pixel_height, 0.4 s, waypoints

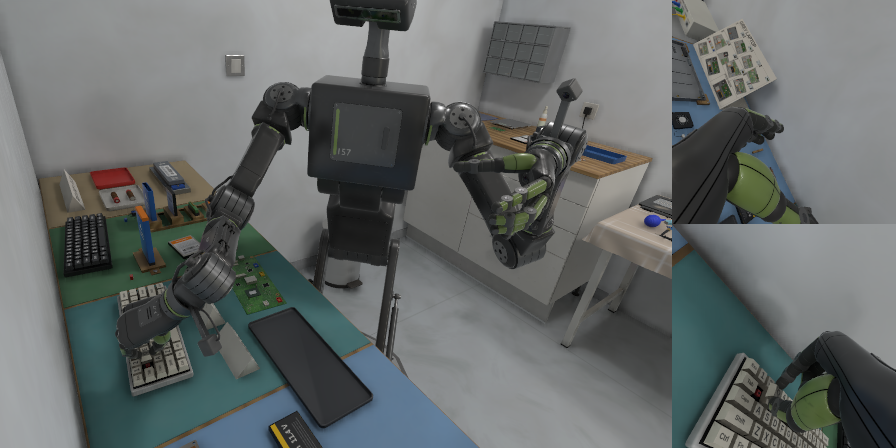R -302 572 545, -22 91 36, -88 -4 -47, 2, tips 15 35 124, 16 60 126, 6 44 66, -10 42 59, -21 41 53. L 215 200 523, -97 17 -17, -19 -14 97, 96, tips 15 12 123, 21 -106 124, 4 -106 125, -13 -107 122, -28 -104 102. Base. Camera 633, 4 46 89, 100 -8 0

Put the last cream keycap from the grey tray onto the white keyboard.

R145356049501497499498t501505499i501494498m500500502r500500500l500499501 L478186433 B500500500
